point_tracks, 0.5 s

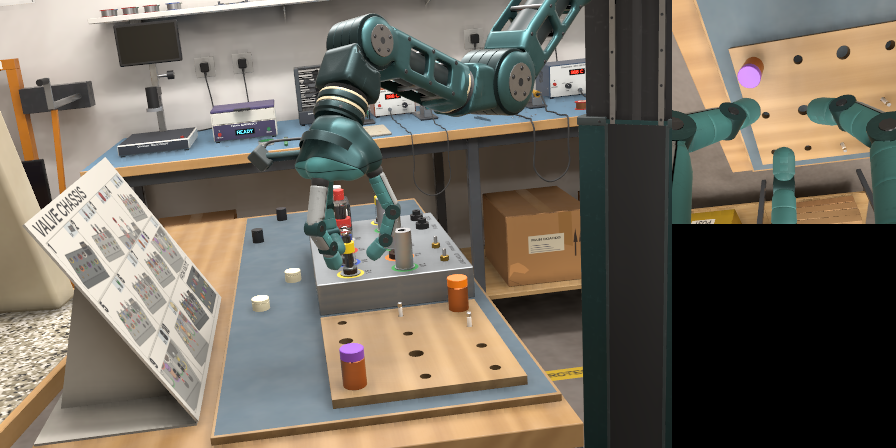R 14 30 924, 11 96 27, 56 -28 78, 41, tips 0 -29 152, 25 14 153, -25 15 152. Base. Camera 452, -10 -96 -26
0: (336.4, 149.7, 0.891)
1: (332.6, 256.7, 0.900)
2: (361.0, 240.7, 0.948)
3: (0.000, -0.029, 0.152)
4: (0.025, 0.014, 0.153)
5: (-0.025, 0.015, 0.152)
base: (0.000, 0.000, 0.000)

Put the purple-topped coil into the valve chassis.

0: (332.6, 176.2, 0.859)
1: (329.2, 287.2, 0.866)
2: (356.9, 269.5, 0.915)
4: (0.025, 0.015, 0.153)
